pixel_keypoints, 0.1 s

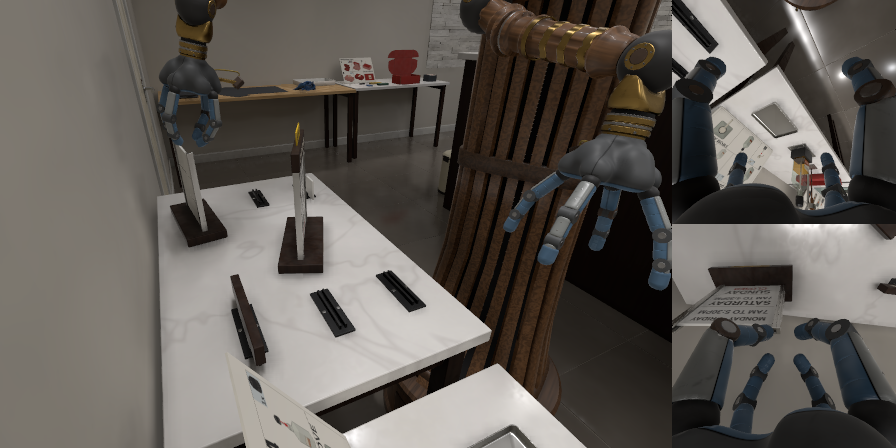R -362 -215 872, -22 89 40, -24 34 -91, 50, tips 0 -34 178, 34 0 178, 0 35 179, -35 0 179. L 393 38 585, -19 93 30, 78 -5 62, 195, tips 0 110 179, 110 0 179, 0 -110 179, -110 0 179. Base. Camera 519, 0 -88 -47

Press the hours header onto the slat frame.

R366295456365372450348375453t500500500i500500500m500499500r500500500 L767427500i500500500m500500500
